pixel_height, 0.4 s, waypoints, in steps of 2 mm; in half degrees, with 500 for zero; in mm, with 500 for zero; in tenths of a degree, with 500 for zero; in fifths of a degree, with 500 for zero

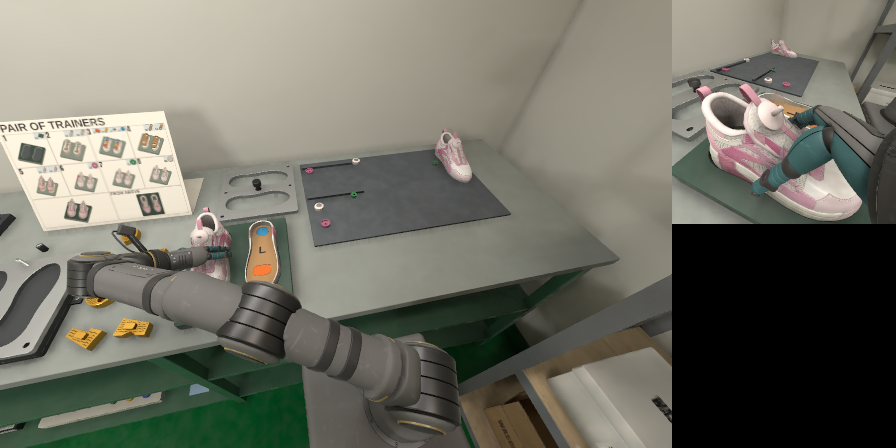R -316 504 353, -12 80 59, 98 1 19, 81, tips 13 -8 104, 18 87 105, 3 88 105. Base. Head -12 48. Camera 1390, 0 74 67, 100 0 0

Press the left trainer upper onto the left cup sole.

R191246478t500500500i500500500m500500500 B500500500
